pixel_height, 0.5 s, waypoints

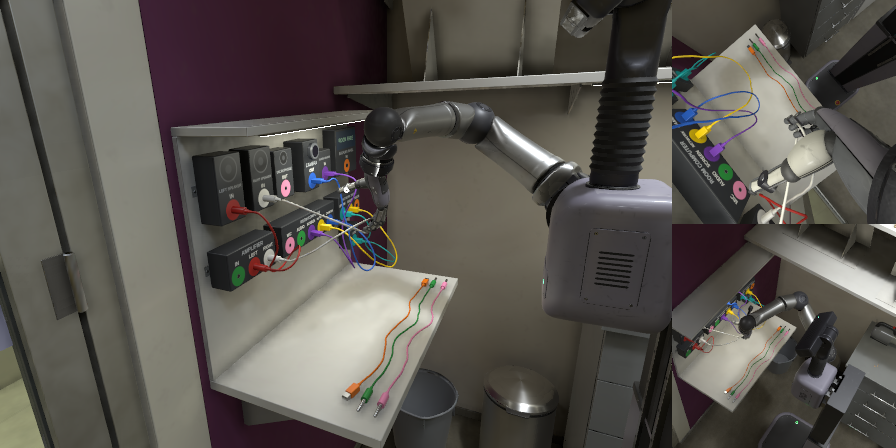R 36 224 837, -65 58 50, 63 77 -7, 81, tips 13 -10 103, 18 90 104, 3 90 105, -10 85 104. Base. Camera 534, -1 30 96, 100 4 0

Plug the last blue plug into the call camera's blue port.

R339210311502498496500t500500500i500499500m505502498r501534481 B500500500
